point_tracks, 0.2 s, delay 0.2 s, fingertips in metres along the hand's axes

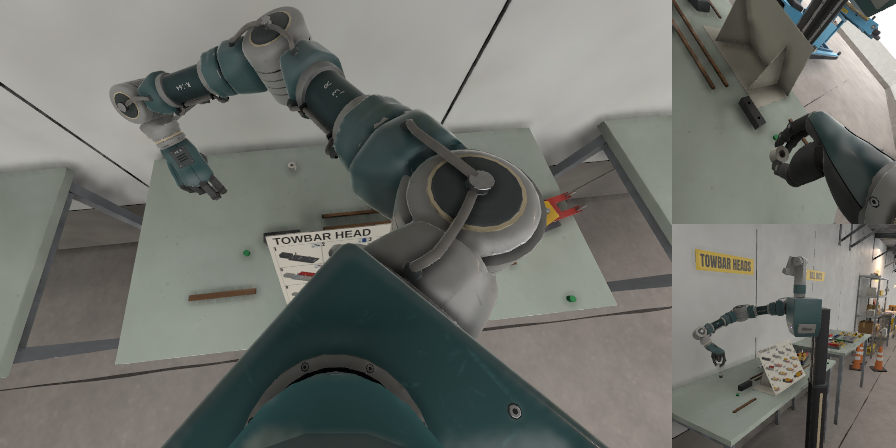R -307 -95 622, 1 36 93, 55 78 -31, 16, tips 15 30 124, 25 62 125, 6 61 125, -10 42 57, -22 41 51. Base. Head -49 69. Camera 727, 0 -36 -93
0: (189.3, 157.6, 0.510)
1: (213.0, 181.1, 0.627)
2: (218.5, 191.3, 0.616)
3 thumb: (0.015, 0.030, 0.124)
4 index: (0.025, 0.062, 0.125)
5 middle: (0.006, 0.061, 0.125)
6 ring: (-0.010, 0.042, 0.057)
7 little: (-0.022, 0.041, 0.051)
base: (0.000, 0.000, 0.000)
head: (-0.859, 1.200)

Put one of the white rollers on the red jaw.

0: (178.9, 142.9, 0.458)
1: (207.1, 174.6, 0.572)
2: (213.0, 179.5, 0.567)
3 thumb: (0.017, 0.052, 0.117)
4 index: (0.022, 0.051, 0.121)
5 middle: (0.005, 0.050, 0.120)
7 little: (-0.021, 0.041, 0.051)
head: (-0.858, 1.200)
